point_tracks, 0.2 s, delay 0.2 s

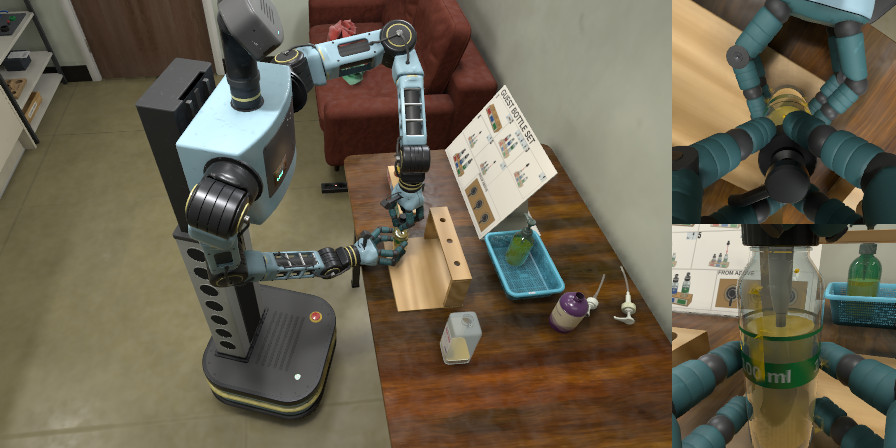R 181 53 1393, 92 -25 28, 38 69 -61, 34, tips 19 -26 131, 19 23 130, -19 23 130, -19 -27 132. L 187 -8 1327, -1 67 74, -58 -60 54, 3, tips 23 7 129, 19 -12 131, -19 -2 127, -19 6 129. Base. Camera 1132, 0 -66 -75
0: (359.9, 252.5, 1.359)
1: (393.5, 234.6, 1.410)
2: (402.0, 248.0, 1.377)
3: (0.019, -0.026, 0.131)
4: (0.019, 0.023, 0.130)
5: (-0.019, 0.023, 0.130)
6: (-0.019, -0.027, 0.132)
10: (408.4, 188.5, 1.238)
11: (400.3, 217.6, 1.333)
12: (405.9, 222.7, 1.321)
13: (0.023, 0.007, 0.129)
14: (0.019, -0.012, 0.131)
15: (-0.019, -0.002, 0.127)
16: (-0.019, 0.006, 0.129)
base: (0.000, 0.000, 0.000)

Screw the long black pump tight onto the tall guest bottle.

0: (360.0, 253.3, 1.358)
1: (394.2, 236.6, 1.406)
2: (400.6, 246.1, 1.382)
3: (0.019, 0.004, 0.117)
4: (0.019, -0.018, 0.107)
5: (-0.019, -0.019, 0.106)
6: (-0.019, 0.018, 0.106)
10: (408.2, 189.0, 1.239)
11: (394.8, 213.8, 1.345)
12: (411.9, 226.7, 1.313)
13: (0.018, 0.029, 0.131)
14: (0.019, -0.027, 0.131)
15: (-0.019, -0.032, 0.131)
16: (-0.019, 0.027, 0.131)
